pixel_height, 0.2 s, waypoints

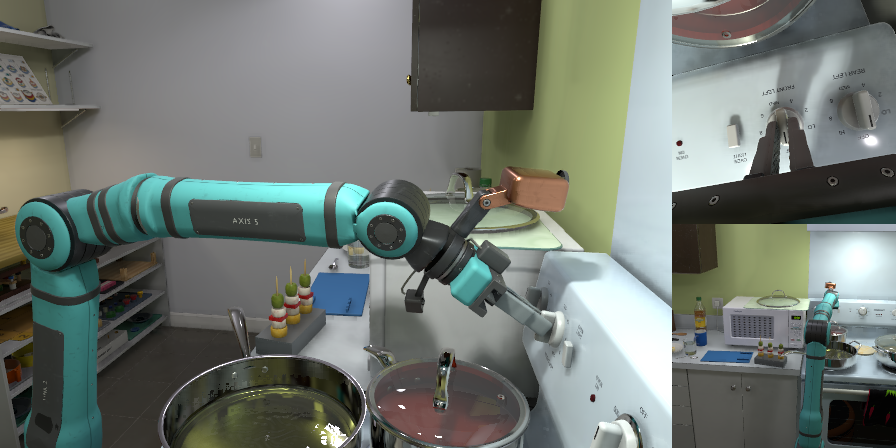R 251 265 566, 80 57 -16, 19 0 98, 11. Base. Camera 491, 0 23 97, 100 2 0

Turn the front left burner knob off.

R536319227499500500489 B500500500
